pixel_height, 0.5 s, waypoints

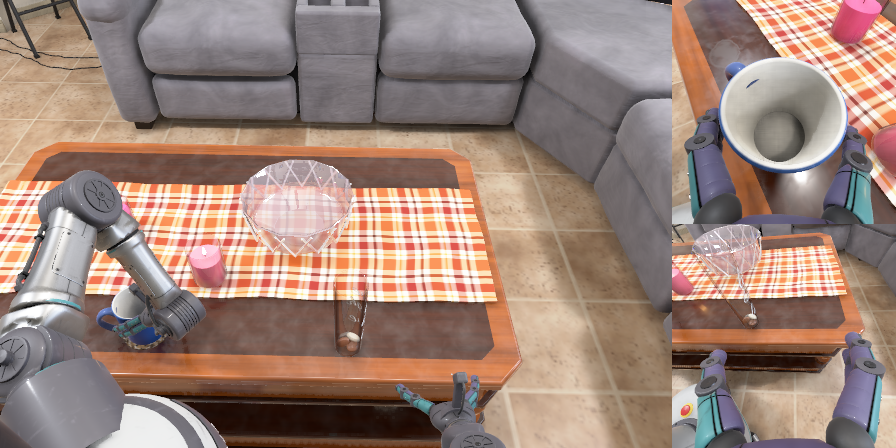R 151 677 322, -6 56 83, 100 0 7, 83, tips 0 -54 94, 8 53 94, -8 53 95. L -354 795 524, -64 62 45, 57 -1 82, 83, tips 0 54 94, 8 -53 94, -8 -53 95. Camera 870, 1 73 69, 100 -1 0

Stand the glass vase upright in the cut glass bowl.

R437386194t500500500i500500500m500500500 L170294129502521501500t500501500i500500500m500500500
